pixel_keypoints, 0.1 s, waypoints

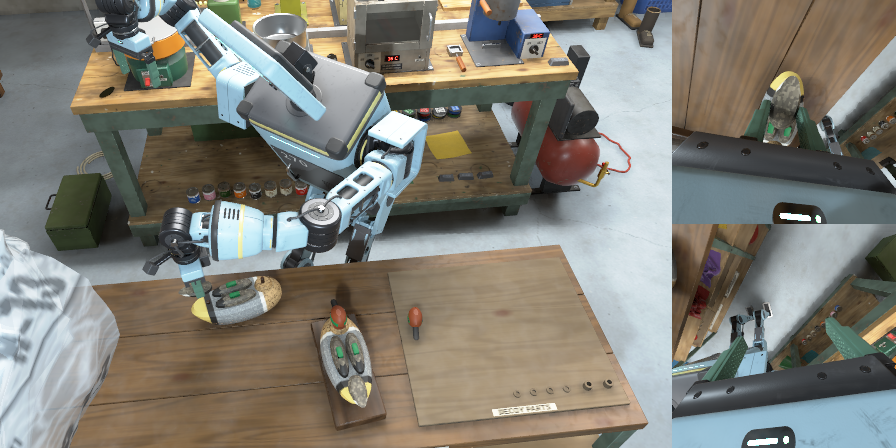R -520 -395 1422, 2 67 74, -83 -41 39, 110. L -337 151 1309, 2 68 73, -37 -68 64, 37. Base. Camera 1221, -1 -67 -74

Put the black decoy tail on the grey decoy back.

R291214500322288500288267500 L351562529360596524363617529 B500500500
